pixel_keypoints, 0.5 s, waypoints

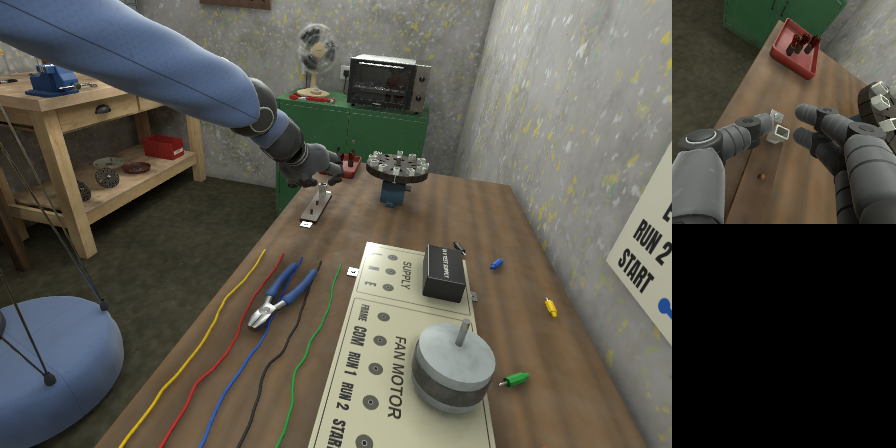R -38 -114 901, 24 16 96, 93 -31 -19, 23, tips 0 -24 176, 15 22 178, -15 22 178. Base. Camera 407, 8 -87 -49

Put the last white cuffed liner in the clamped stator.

R468414506478439503489433506t500506501i500491501m500492500 B500500500
